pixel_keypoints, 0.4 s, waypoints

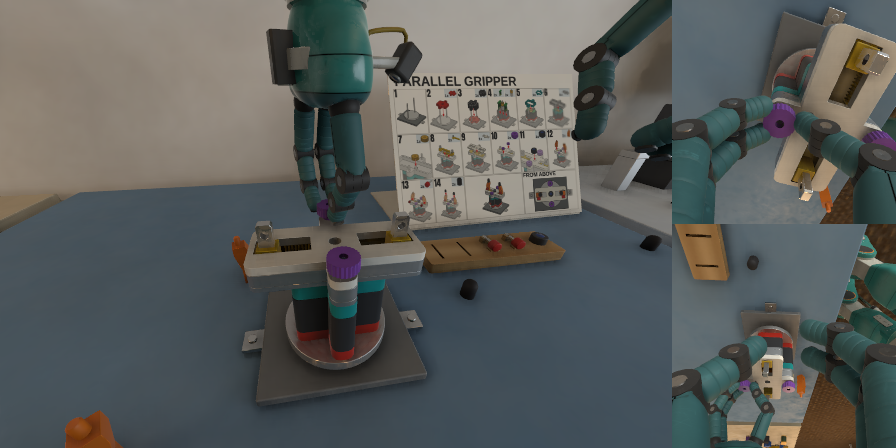R 209 -70 171, -31 84 44, 24 51 -82, 24, tips 0 -21 145, 12 20 147, -12 20 147. L -5 -21 238, 1 86 51, 39 47 -79, 15, tips 0 16 145, 12 -16 146, -12 -17 146. Base. Head -9 30. Camera 249, 0 -86 -51

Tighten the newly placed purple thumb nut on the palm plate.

R915079498752343509838362486t500500500i500500500m500499500 L489246502486471527497460475t500488496i500510496m500510496 B500500500 E501500
